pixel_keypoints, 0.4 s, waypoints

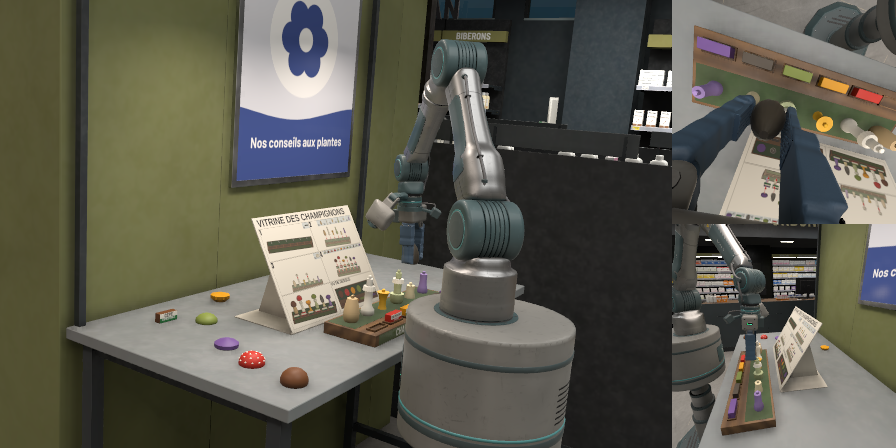R 198 96 1935, -2 99 12, -56 9 -82, 37. Base. Camera 569, 7 -98 -17

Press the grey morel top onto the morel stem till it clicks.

R572508527575569526567573530 B500499500
